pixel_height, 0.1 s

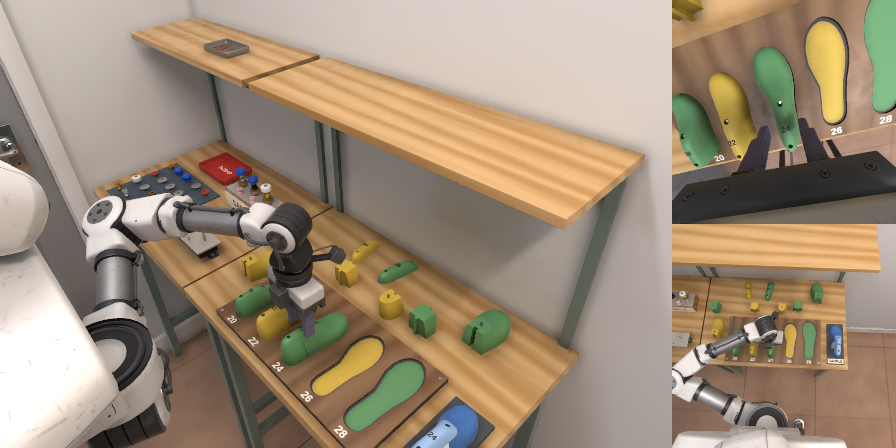R -105 680 619, 0 100 1, 62 1 -78, 39. Base. Camera 765, -3 59 81, 100 6 0

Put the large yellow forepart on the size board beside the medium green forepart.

R295308104500500500535
